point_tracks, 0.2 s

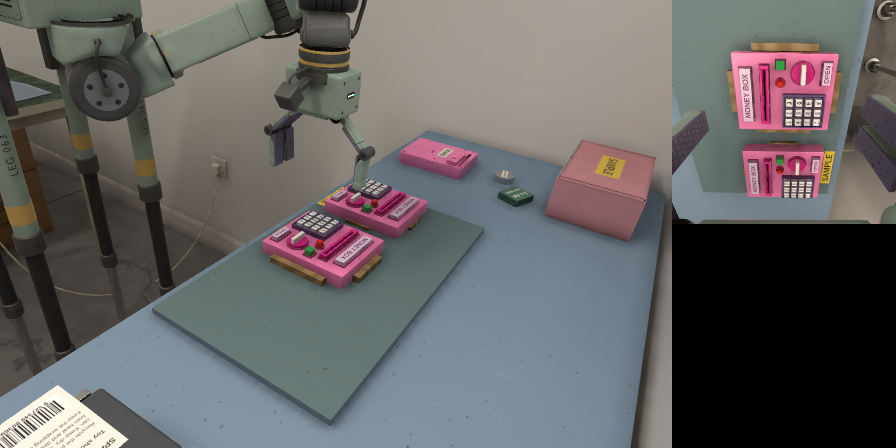R -24 -71 672, -6 85 52, -84 -33 44, 120. Base. Camera 451, 6 -85 -52
0: (321.8, 88.0, 0.610)
1: (360.3, 187.6, 0.642)
2: (278.9, 159.6, 0.703)
base: (0.000, 0.000, 0.000)

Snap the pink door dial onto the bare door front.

done
